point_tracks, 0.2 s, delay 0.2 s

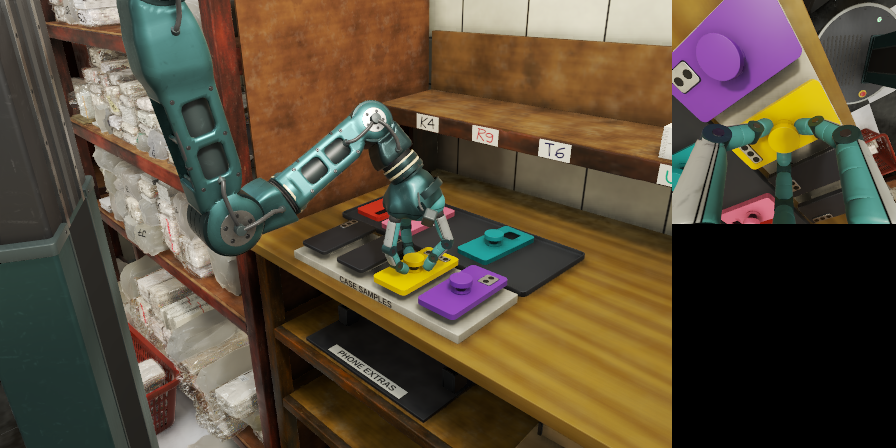R 130 63 967, 7 91 42, -93 -10 36, 29, tips 0 -23 151, 20 11 151, -19 11 151. Base. Camera 529, -6 -90 -42
0: (412.0, 194.2, 0.917)
1: (427.0, 262.2, 0.959)
2: (398.7, 258.7, 0.976)
3: (0.000, -0.023, 0.151)
4: (0.020, 0.011, 0.151)
5: (-0.019, 0.011, 0.151)
base: (0.000, 0.000, 0.000)

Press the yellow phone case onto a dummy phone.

0: (412.1, 188.7, 0.913)
1: (428.9, 257.6, 0.954)
2: (396.6, 253.5, 0.974)
3: (0.000, -0.026, 0.151)
4: (0.023, 0.013, 0.151)
5: (-0.021, 0.012, 0.151)
